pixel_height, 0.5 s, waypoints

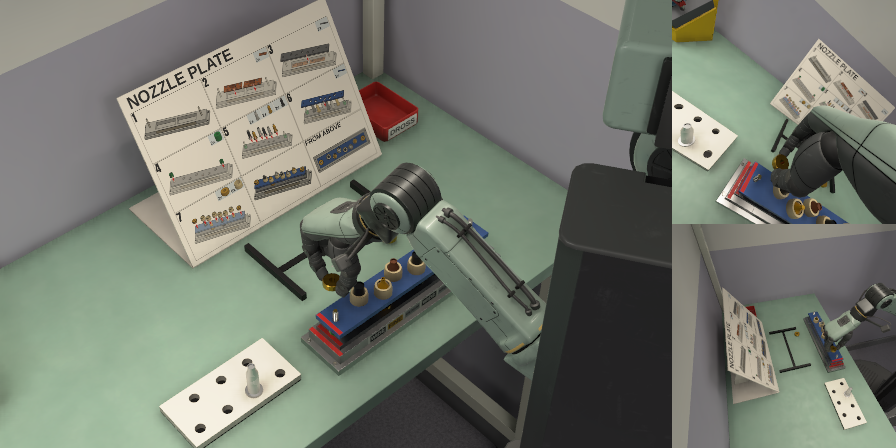R -27 1109 1021, 0 100 0, -66 0 75, 11, tips 19 35 148, 21 76 150, 9 54 76, -14 51 67. Base. Camera 1235, -1 70 71, 100 2 0

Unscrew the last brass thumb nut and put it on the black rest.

R321234118500500500489t501511497i502489497m500500500r500500500 B500500500
